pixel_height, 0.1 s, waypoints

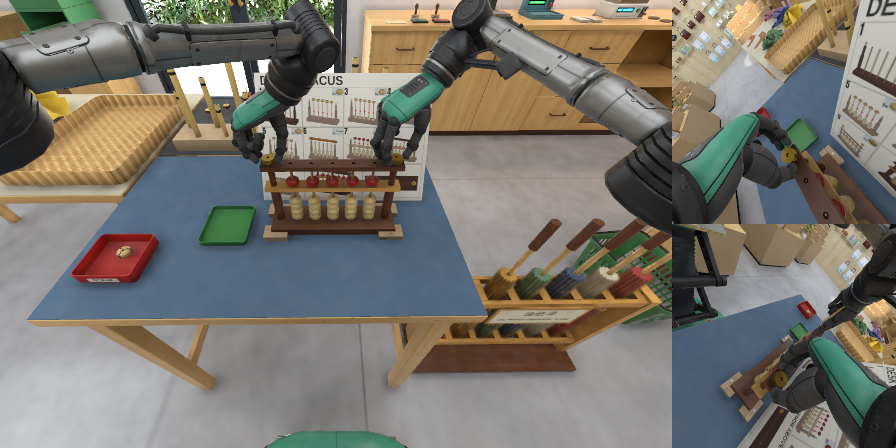R 119 283 440, -1 100 0, -93 -1 -37, 27, tips 15 26 124, 24 68 125, 7 68 125, -10 41 65, -21 39 59. L -133 281 438, 0 100 0, 99 0 -17, 27, tips 15 -26 124, 24 -68 125, 6 -69 125, -10 -40 66, -22 -39 59. Base. Camera 475, 0 74 68, 100 0 0

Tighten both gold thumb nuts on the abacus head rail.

R396154192500501500492t500504500i500495500m500495500r500500499l501500499 L266155193501500500493t500497500i500504500m500504500r500500500l500500500 B500500500
